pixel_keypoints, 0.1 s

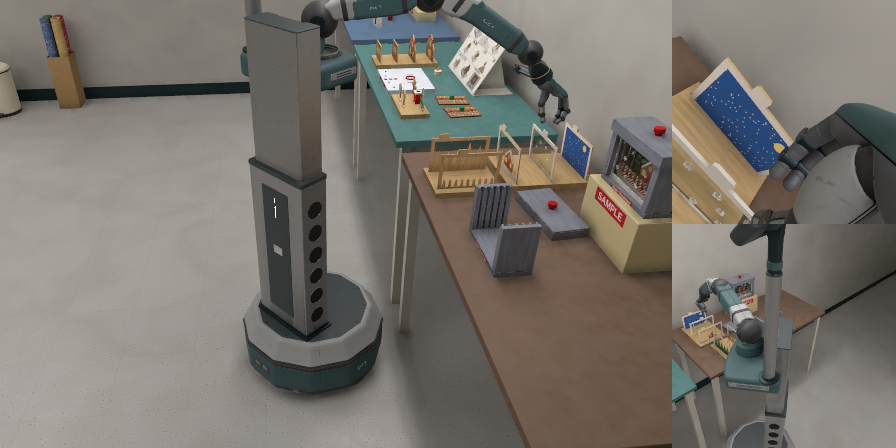R 696 -341 1923, -5 92 38, 99 -1 16, 29, tips 15 25 124, 21 68 125, 4 69 125. Base. Camera 974, 0 -84 -54

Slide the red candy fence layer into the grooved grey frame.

R718287498702342498719343499t500500500i500500500m500500500 B514500519
